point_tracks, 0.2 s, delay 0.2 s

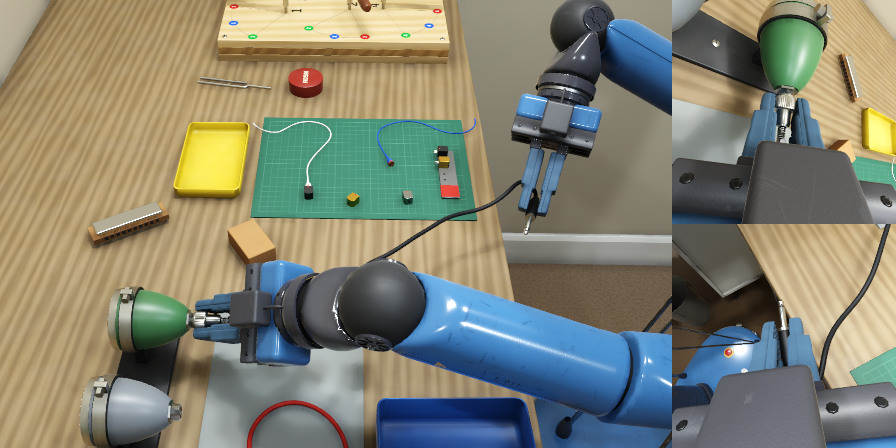R 237 -25 924, -28 96 -6, -93 -25 25, 11. L -130 101 805, -76 14 64, 3 -97 25, 18. Base. Camera 709, 0 -72 -70
0: (559.2, 106.9, 0.931)
1: (546.4, 205.4, 0.920)
2: (520.2, 198.9, 0.928)
10: (294.1, 311.8, 0.729)
11: (212.1, 301.5, 0.810)
12: (209.4, 337.8, 0.801)
base: (0.000, 0.000, 0.000)

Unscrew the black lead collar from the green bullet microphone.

0: (558.6, 106.6, 0.932)
1: (541.0, 203.7, 0.922)
2: (524.3, 199.6, 0.928)
10: (293.7, 360.1, 0.734)
11: (210.2, 307.1, 0.802)
12: (211.5, 330.7, 0.812)
